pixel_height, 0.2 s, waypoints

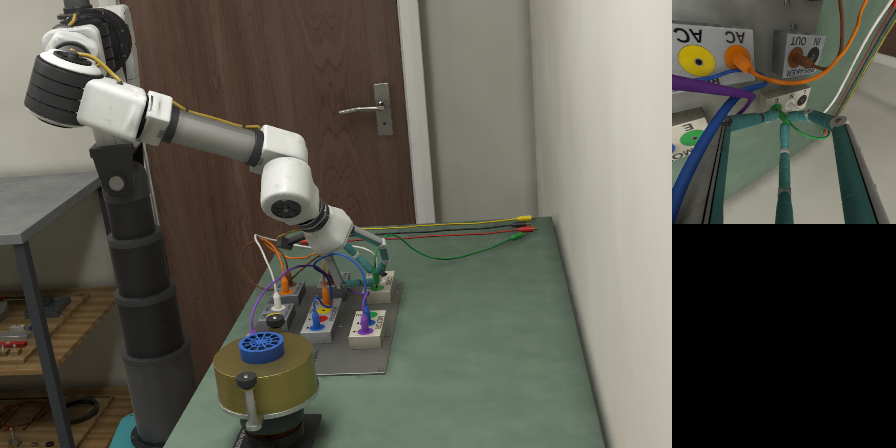R 1 604 1532, 42 73 53, 45 -68 58, 12, tips 0 -15 200, 10 6 199, -8 6 198. Base. Camera 664, -3 31 95, 99 11 0

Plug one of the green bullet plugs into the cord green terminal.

R372273058500500500488t500500500i491498497m509497497 B500500500
